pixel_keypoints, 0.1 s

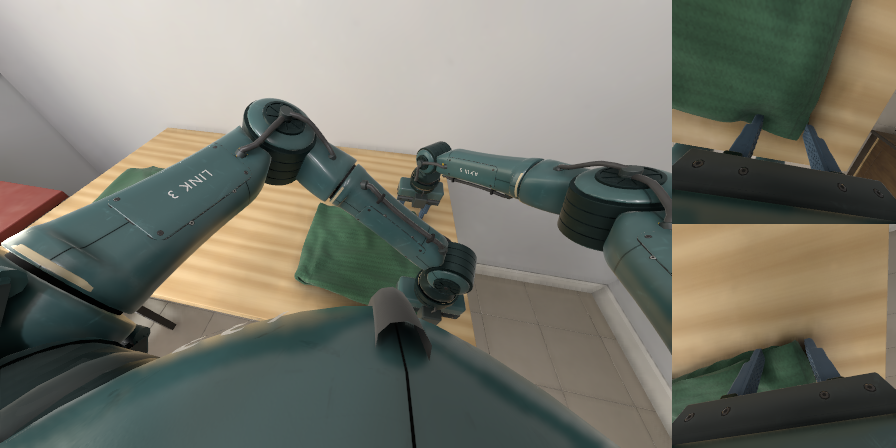R 227 -35 687, 1 56 83, 98 16 -12, 56. L 173 198 491, 2 64 77, 98 14 -14, 56. Base. Head 12 50. Camera 525, 0 -64 -77

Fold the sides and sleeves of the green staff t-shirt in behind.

R585437486561476488586482487 L594600502 B500500500 E499499
